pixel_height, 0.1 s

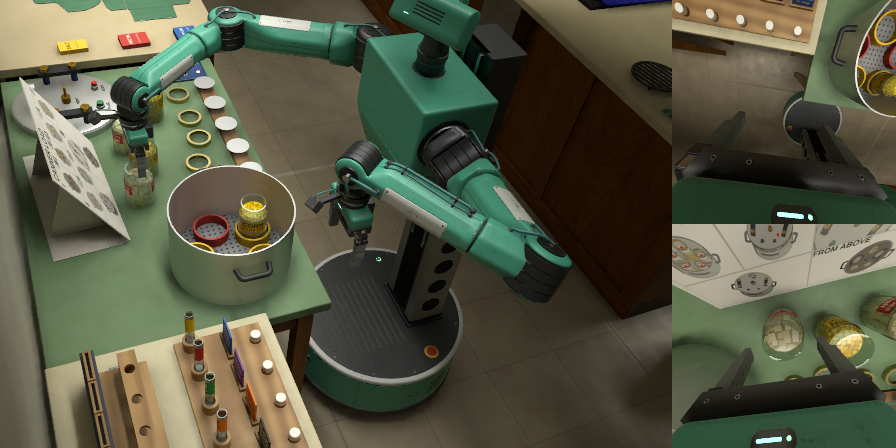R -372 1245 1390, 0 100 -1, -41 0 91, 94. L 144 1046 979, 0 100 0, -37 0 93, 110. Base. Camera 1392, 9 71 70, 99 -12 0

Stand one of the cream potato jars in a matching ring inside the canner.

R136161143 L343240345 B500500500
